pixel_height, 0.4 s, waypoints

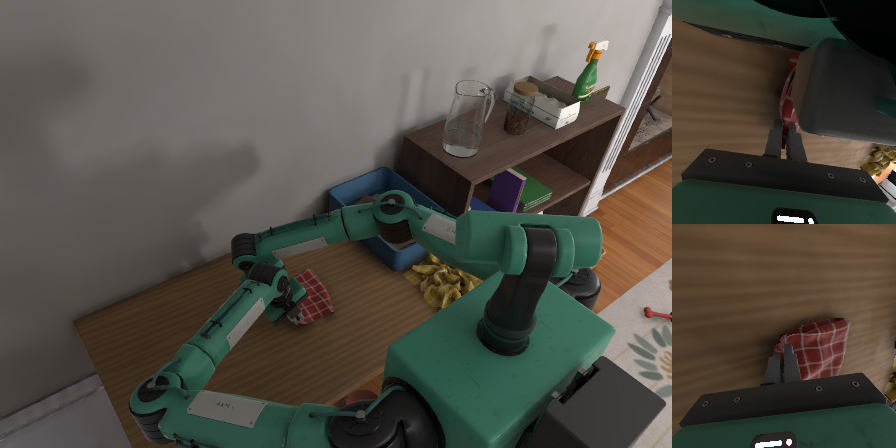R -121 1129 1000, 29 93 24, 72 -38 58, 3. L -58 1128 908, 30 93 23, 73 -38 57, 7. Base. Camera 1158, 3 66 75, 100 -4 0

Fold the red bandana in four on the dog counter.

R274289030500500500511 L296316031500500500515 B500500500
